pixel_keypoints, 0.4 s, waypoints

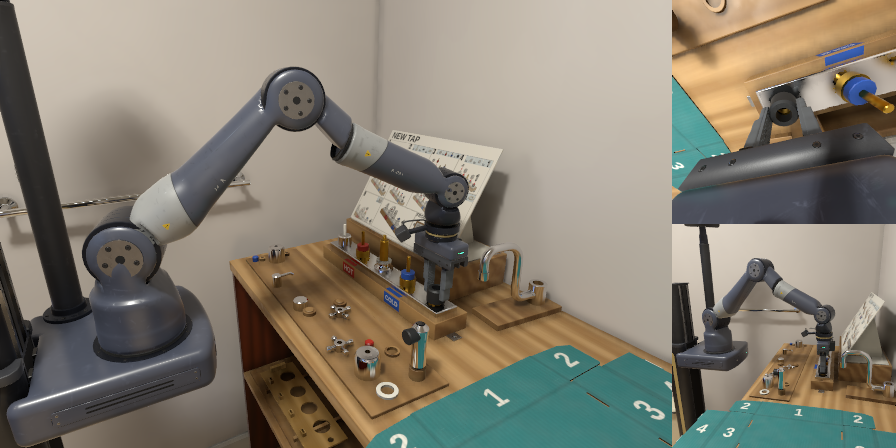R 213 140 883, 1 94 34, -49 -29 82, 37. Base. Camera 510, -1 -94 -34

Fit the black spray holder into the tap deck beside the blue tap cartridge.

R602532508601612524594607490 B500500500
